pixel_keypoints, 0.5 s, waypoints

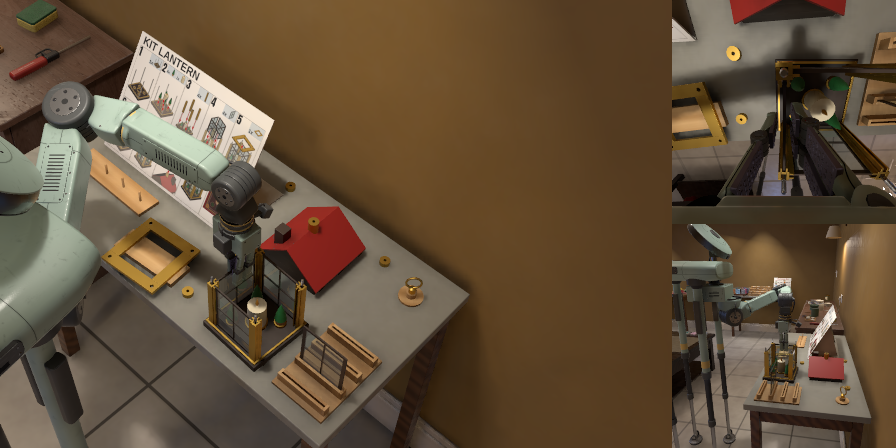R -198 93 1720, -8 66 75, 72 56 -41, 16. Base. Camera 1504, 8 -65 -75

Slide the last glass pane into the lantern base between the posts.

R411492467402538473419568464
